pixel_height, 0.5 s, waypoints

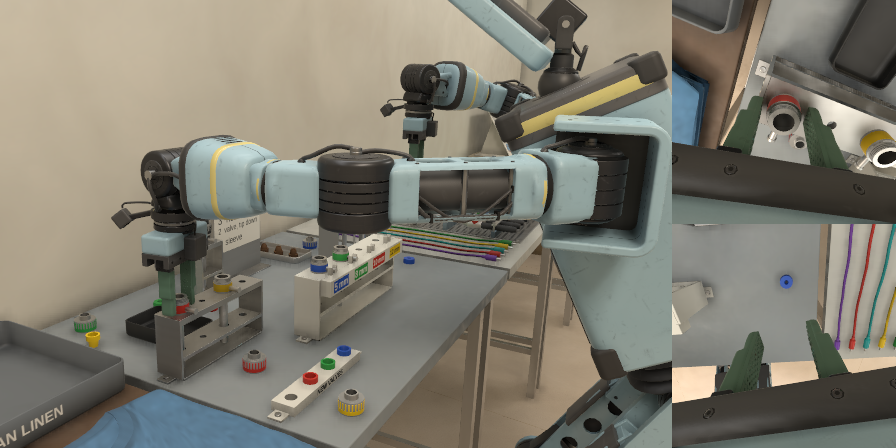R 198 258 1520, 0 100 0, 33 0 94, 44. L -240 381 939, 0 100 0, 34 0 94, 42. Base. Camera 501, 1 26 97, 100 -2 0

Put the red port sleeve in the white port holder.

R414167243500500500500 L177296128500499500483
